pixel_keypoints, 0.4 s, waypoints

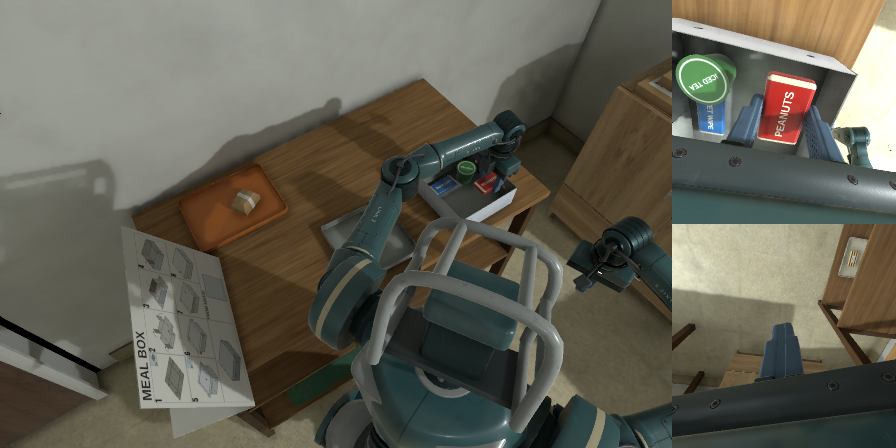R 547 136 983, 8 54 84, -78 -49 39, 0. L 426 -118 1231, 7 55 83, 52 69 -50, 44. Base. Camera 1075, -8 -55 -83

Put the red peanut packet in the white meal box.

R767552500 L655412542653463541640444536 B500500500
